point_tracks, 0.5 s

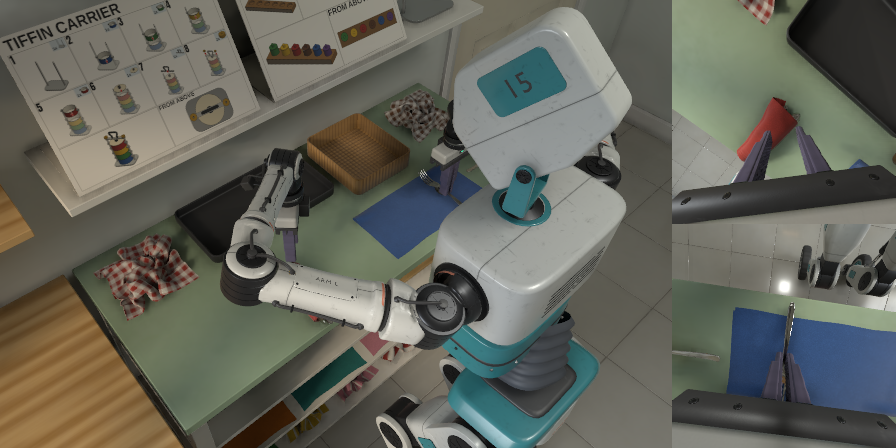R 305 -98 1626, -1 67 74, -76 48 -44, 6. L -103 55 1368, -1 67 74, 3 -74 67, 44. Base. Camera 1942, 0 -67 -74
0: (451.8, 154.9, 1.538)
1: (448.3, 185.6, 1.632)
2: (441.9, 189.9, 1.621)
10: (288.0, 211.2, 1.279)
11: (291.8, 236.2, 1.390)
12: (289.7, 257.4, 1.346)
base: (0.000, 0.000, 0.000)

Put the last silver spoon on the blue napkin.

0: (451.8, 155.0, 1.538)
1: (449.7, 184.8, 1.635)
2: (440.3, 191.0, 1.618)
10: (288.0, 211.2, 1.279)
11: (291.9, 236.2, 1.390)
12: (289.7, 257.4, 1.346)
